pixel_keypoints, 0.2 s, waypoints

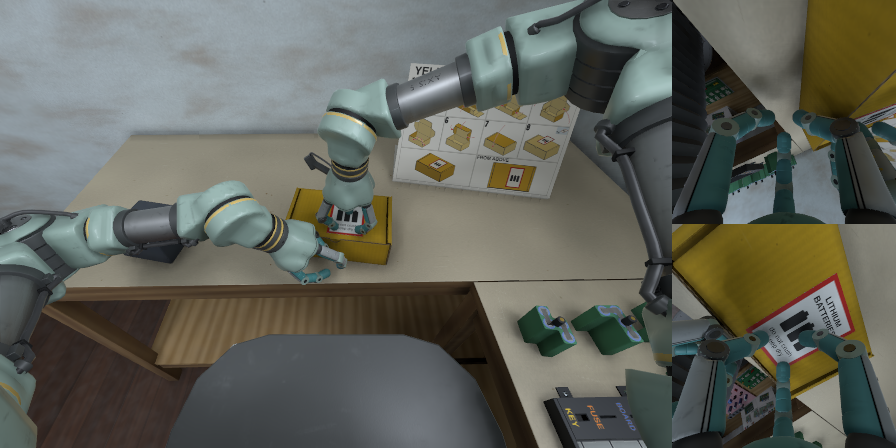R 25 -8 580, 1 55 84, 93 -31 19, 41, tips 0 -29 147, 24 14 146, -25 13 146. L -11 79 557, 58 39 71, -21 -77 60, 24, tips 0 20 147, 18 -10 146, -17 -10 147. Base. Head 0 48. Camera 517, 0 -67 -75

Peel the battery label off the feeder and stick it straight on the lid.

R514425540498490532527476534t500498501i500500500m493500503 L452525503492542505496572498t500501500i500499500m499500500 B500500500 E499500
